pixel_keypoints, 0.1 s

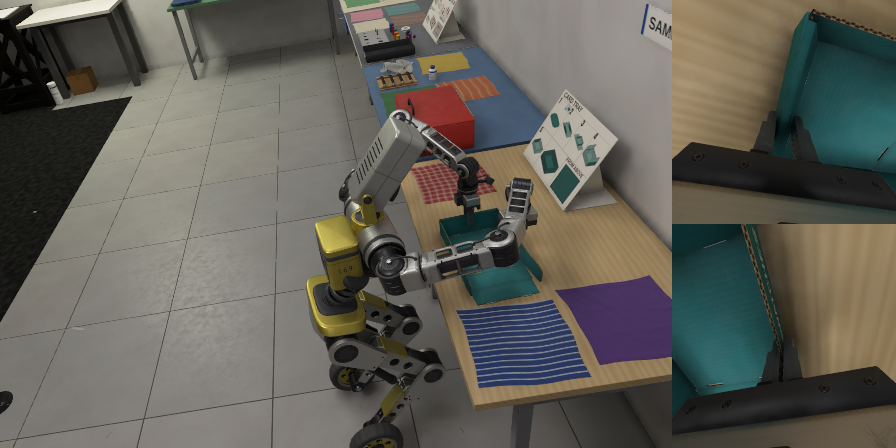R 589 57 1746, 10 80 60, 99 -16 4, 2. L 467 -13 1860, 16 82 54, 12 53 -84, 21. Base. Camera 2006, -15 -79 -59

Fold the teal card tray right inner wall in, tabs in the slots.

R680481501675526501678525501 L630451501632497506629489501 B500500500
